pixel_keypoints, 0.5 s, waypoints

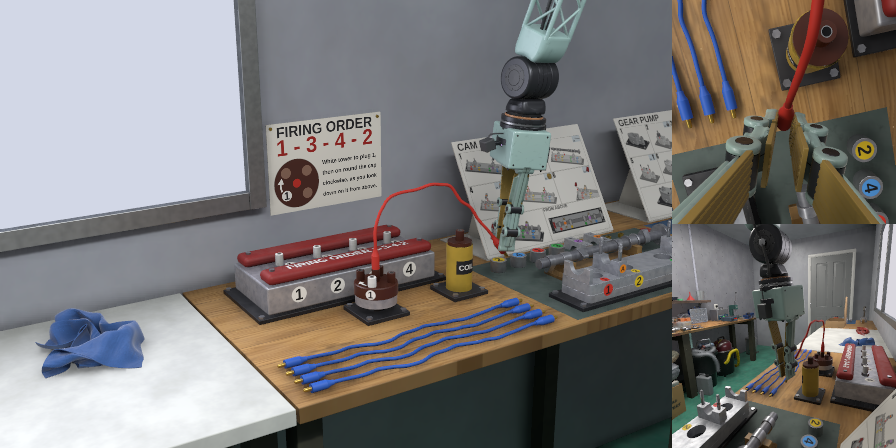R 358 31 1679, -8 95 29, -15 -30 94, 14. Camera 653, -3 -96 -29

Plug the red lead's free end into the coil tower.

R670381498638453492634450484
